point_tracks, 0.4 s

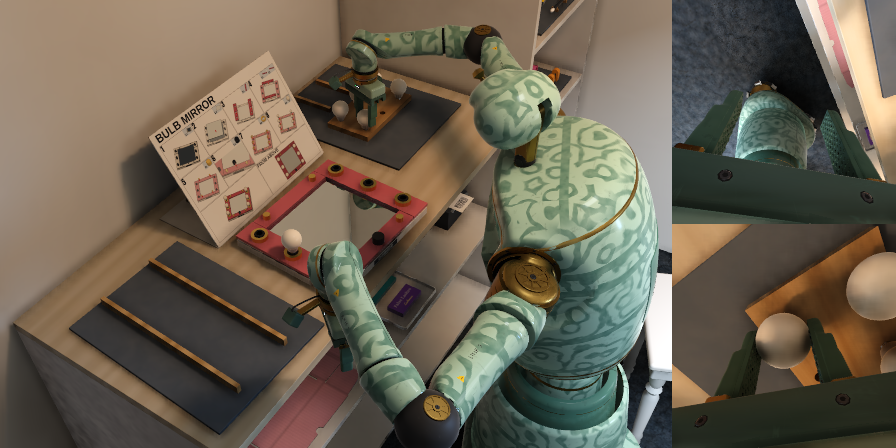R 79 -282 2050, 4 73 68, -60 -52 61, 42. L 7 220 1381, 4 73 68, -27 -65 71, 72. Base. Camera 2029, -5 -73 -68
0: (364.0, 77.7, 1.969)
1: (372.1, 121.8, 2.031)
2: (357.6, 111.6, 2.069)
10: (336.5, 301.8, 1.299)
11: (332.2, 326.7, 1.414)
12: (346.2, 366.1, 1.349)
base: (0.000, 0.000, 0.000)

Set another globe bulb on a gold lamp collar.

0: (363.2, 70.5, 1.948)
1: (370.4, 114.5, 2.014)
2: (358.0, 105.9, 2.045)
